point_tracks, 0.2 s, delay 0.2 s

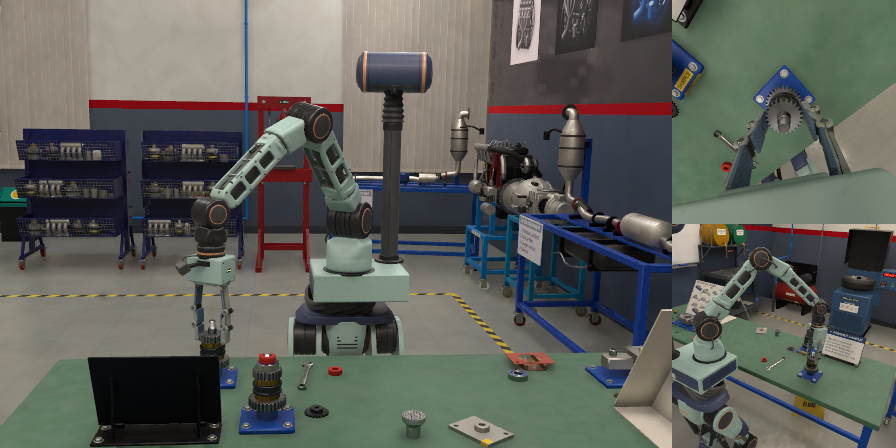R -287 251 1618, -1 99 16, -91 -8 41, 57. Base. Camera 628, 2 -99 -16
0: (210.5, 281.0, 1.599)
1: (225.3, 333.8, 1.602)
2: (197.5, 329.1, 1.633)
base: (0.000, 0.000, 0.000)

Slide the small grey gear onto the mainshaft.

0: (210.6, 281.4, 1.599)
1: (227.7, 334.6, 1.599)
2: (195.1, 329.1, 1.636)
